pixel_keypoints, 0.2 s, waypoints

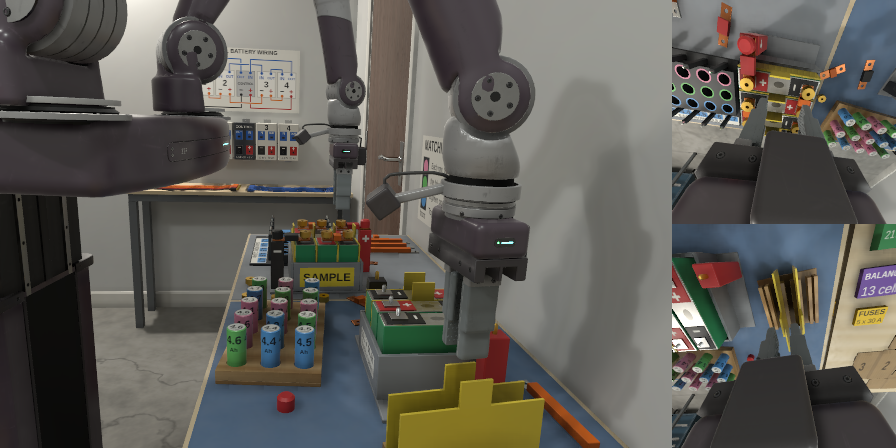R 124 110 463, -3 98 22, 22 22 -95, 20. L 11 -47 1013, -4 98 21, 10 22 -97, 46. Base. Camera 349, 3 -98 -21

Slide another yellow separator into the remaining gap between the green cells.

R639490502618658501637686501 L507379500506469500503461500
